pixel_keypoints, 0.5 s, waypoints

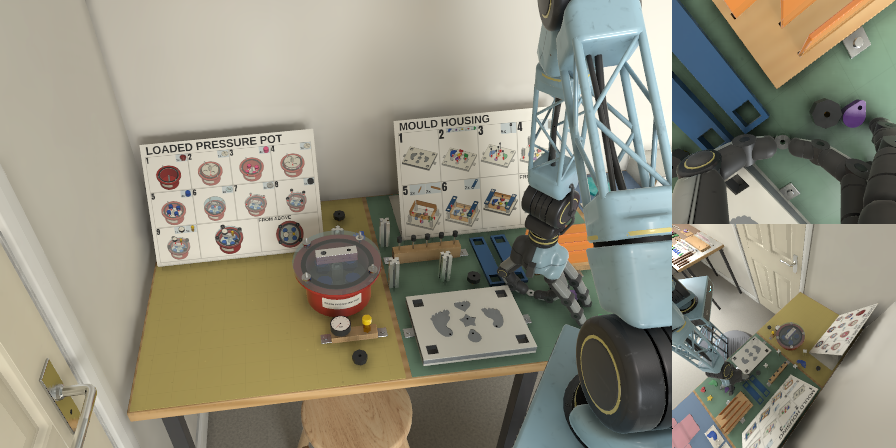R 445 160 1304, 9 74 67, 84 30 -45, 13, tips 0 -21 157, 30 113 166, 0 15 160, -30 119 162. Camera 974, -4 -77 -64

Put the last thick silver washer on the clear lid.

R702537489690590488698596492t500503500i500487508m500495498r500486510
